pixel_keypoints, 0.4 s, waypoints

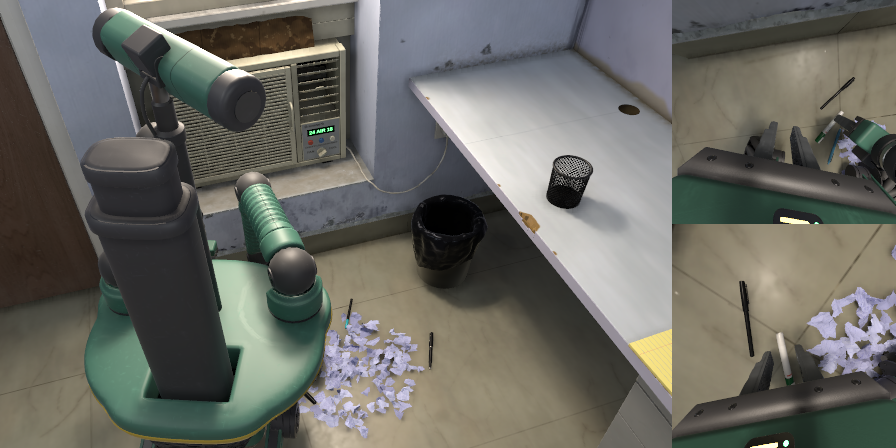R -229 289 2005, 2 74 67, 90 28 -33, 38. L -418 167 1908, 2 74 68, 100 4 -6, 24. Camera 1628, -1 -74 -68

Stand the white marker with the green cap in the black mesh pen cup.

R426593503423625503438633504 L362537500
